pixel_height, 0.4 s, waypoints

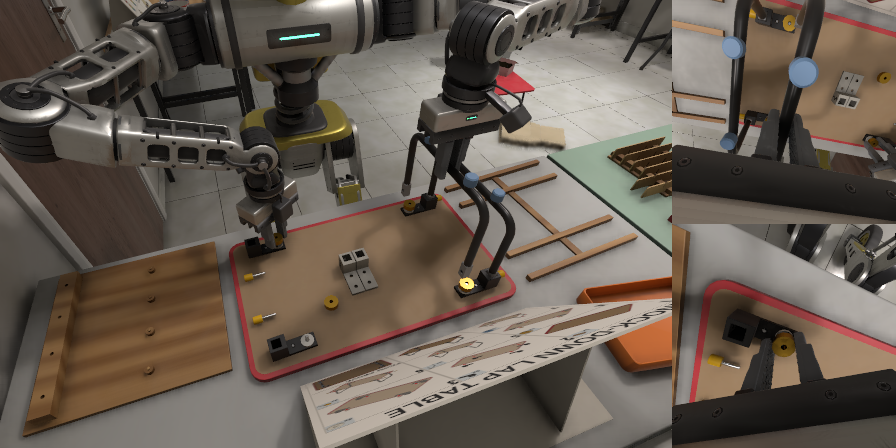R -131 549 494, 0 100 0, 58 -1 81, 25. L 175 374 482, 0 100 0, -95 0 -32, 13. Base. Camera 591, -1 72 69, 100 2 0

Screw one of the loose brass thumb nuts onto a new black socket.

R275236042500596500475 L446168218500500500487 B499500500
